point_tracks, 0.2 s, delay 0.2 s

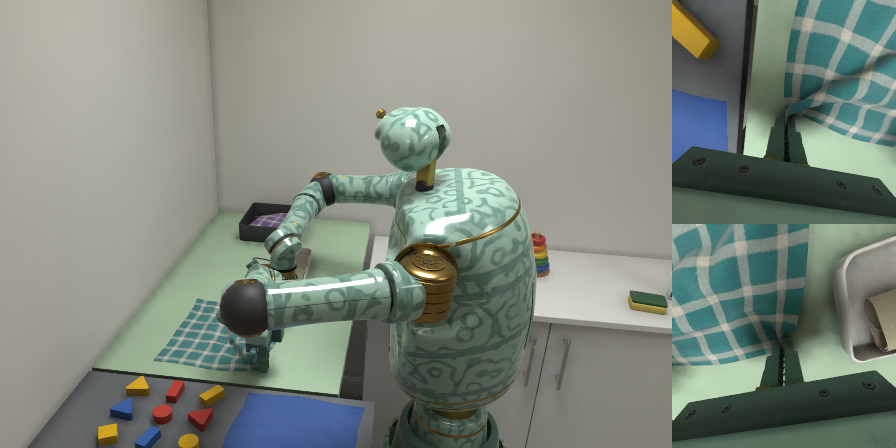R -136 242 1531, -4 91 40, 17 -39 90, 4. L -163 318 1352, -3 91 41, 14 -40 91, 3. Base. Camera 857, 3 -91 -40
0: (281.7, 276.5, 1.483)
1: (280.3, 320.5, 1.521)
2: (282.7, 315.4, 1.542)
10: (261.5, 319.3, 1.303)
11: (263.7, 361.5, 1.362)
12: (261.2, 367.7, 1.341)
base: (0.000, 0.000, 0.000)

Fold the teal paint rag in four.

0: (281.3, 278.1, 1.483)
1: (280.6, 321.5, 1.522)
2: (282.5, 317.3, 1.540)
10: (261.3, 319.5, 1.303)
11: (263.4, 362.0, 1.361)
12: (261.1, 367.5, 1.343)
